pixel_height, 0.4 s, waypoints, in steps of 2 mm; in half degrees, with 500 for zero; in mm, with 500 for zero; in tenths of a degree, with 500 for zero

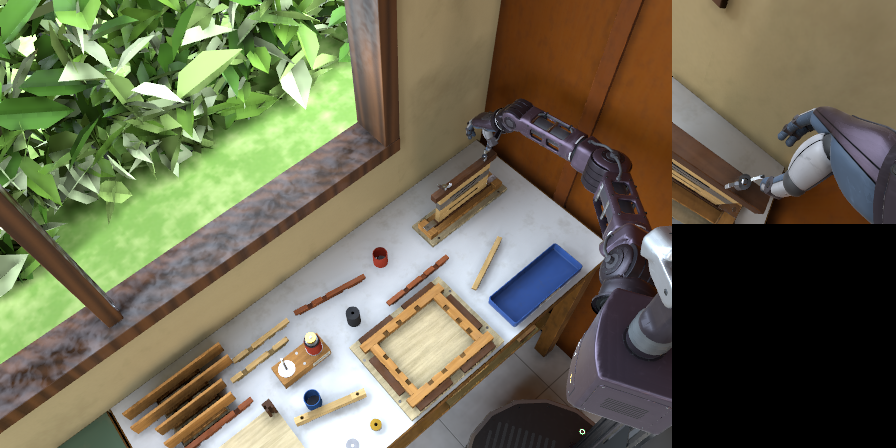R 262 1372 1099, 0 100 0, -62 0 78, 49, tips 12 8 105, 20 70 105, 5 70 105, -8 34 55, -18 33 50. Base. Camera 2397, -9 85 53, 99 10 0

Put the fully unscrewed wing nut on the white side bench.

R483141522500473500488t500506500i500494500m500494500r500500501l501500501 B500500500
